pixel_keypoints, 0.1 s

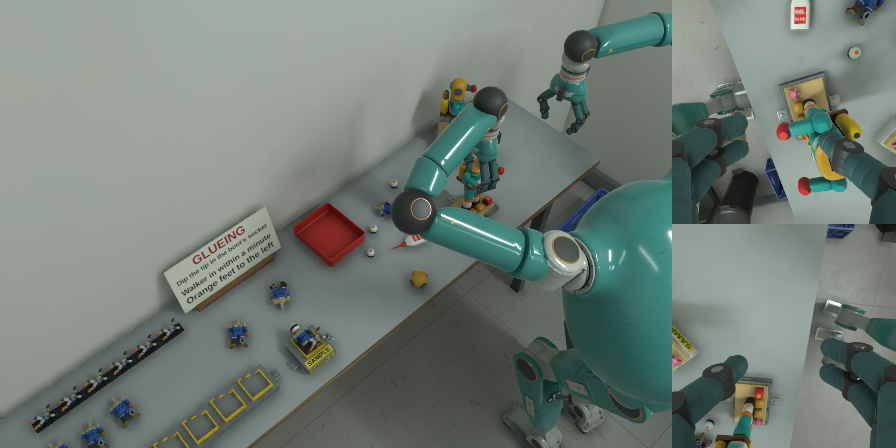R 568 -264 1738, 5 60 80, 77 49 -42, 58, tips 0 -38 146, 12 37 146, -12 37 147. L 338 -116 1643, 4 61 79, -35 -74 58, 56, tips 0 37 146, 12 -37 147, -12 -36 147. Base. Camera 1475, -3 -60 -80

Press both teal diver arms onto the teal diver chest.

R714307490690351490718369491t500500500i500500500m500500500 L645375500630410501647446499t500502500i500501500m500499500 B500500500
